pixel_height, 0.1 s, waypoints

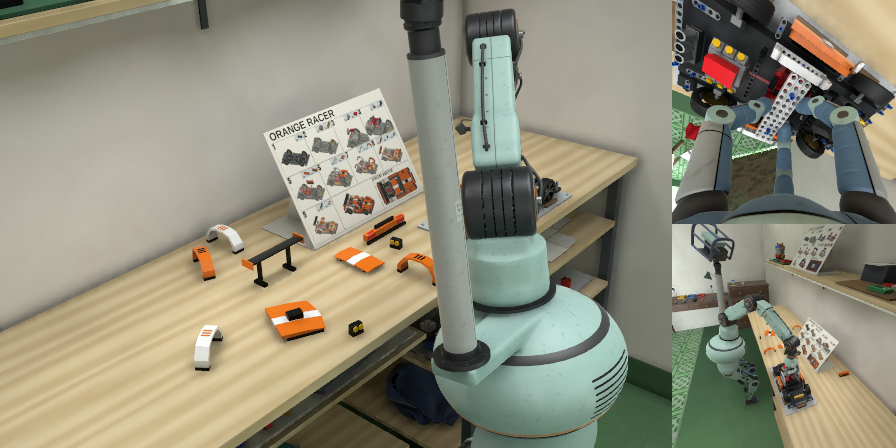R 358 820 1851, -1 100 -1, 68 1 73, 30, tips 0 -24 147, 19 12 147, -20 12 147. Base. Camera 928, -2 45 89, 100 5 0

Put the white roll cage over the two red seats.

R495172109499500500501t500499500i501501500m499501500 B500499500
